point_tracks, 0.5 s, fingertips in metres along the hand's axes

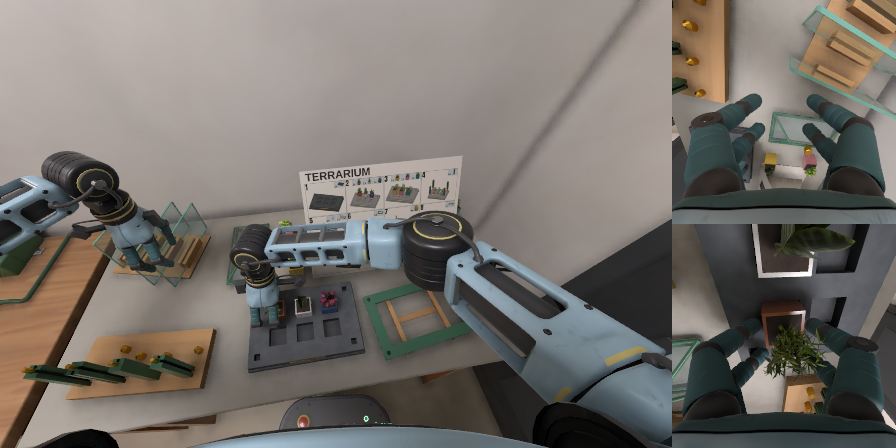R -163 209 585, -7 75 66, 15 66 -74, 45, tips 19 -31 131, 19 30 131, -19 27 131, -19 -26 130. L -394 66 548, 0 63 77, -32 -73 60, 46, tips 19 31 132, 19 -31 131, -19 -30 131, -19 30 131. Base. Head -3 51. Camera 637, 0 -63 -77
0: (260.8, 280.2, 0.506)
1: (268.2, 297.8, 0.609)
2: (266.7, 322.8, 0.561)
3 thumb: (0.019, -0.031, 0.131)
4 index: (0.019, 0.030, 0.131)
5 middle: (-0.019, 0.027, 0.131)
6 ring: (-0.019, -0.026, 0.130)
10: (124.8, 217.9, 0.455)
11: (161.9, 241.1, 0.568)
12: (158.6, 264.6, 0.529)
13 thumb: (0.019, 0.031, 0.132)
14 index: (0.019, -0.031, 0.131)
15 middle: (-0.019, -0.030, 0.131)
16 ring: (-0.019, 0.030, 0.131)
base: (0.000, 0.000, 0.000)
head: (-0.045, 0.882)

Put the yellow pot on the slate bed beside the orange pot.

0: (253.7, 265.6, 0.459)
1: (263.0, 287.3, 0.562)
2: (261.0, 313.2, 0.515)
4 index: (0.019, 0.031, 0.131)
5 middle: (-0.019, 0.030, 0.131)
6 ring: (-0.019, -0.029, 0.131)
10: (124.8, 218.0, 0.456)
11: (161.9, 241.2, 0.568)
12: (158.6, 264.7, 0.529)
13 thumb: (0.019, 0.032, 0.132)
